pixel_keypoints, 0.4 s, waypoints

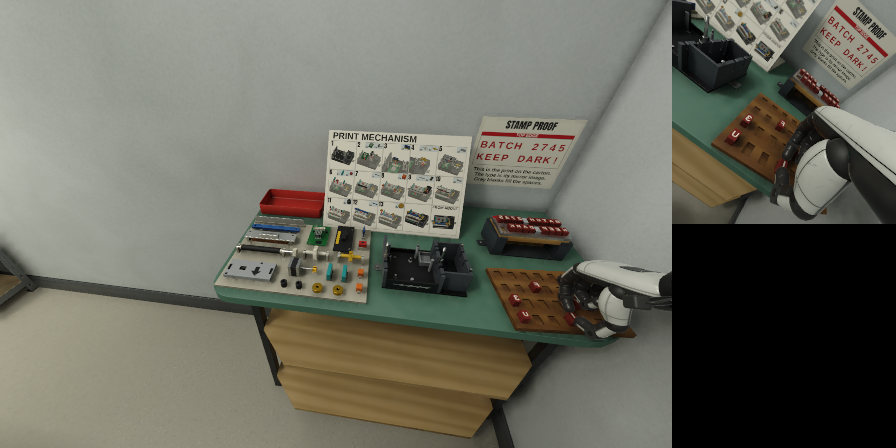R 509 202 580, 0 80 60, 7 -60 80, 4, tips 24 48 155, 25 84 157, 9 62 105, -14 57 94, -30 55 84. Base. Camera 535, 0 -80 -60

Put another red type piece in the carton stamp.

R771569483740634489735623481t501505498i501496498m500500492r500500493l501502493 B500500500
